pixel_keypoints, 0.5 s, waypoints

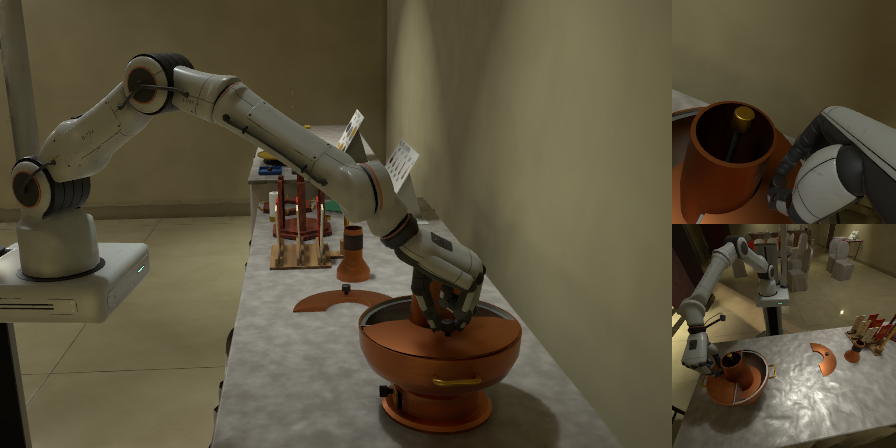R 195 168 1165, 7 90 43, 99 -2 -10, 7, tips 22 46 177, 22 84 178, 9 64 89, -15 61 79, -31 60 72. Base. Camera 688, -1 -96 -27

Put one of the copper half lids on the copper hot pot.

R612560497605648501617648502t504525492i504477491m500500500r500501500l501500500 B500500500
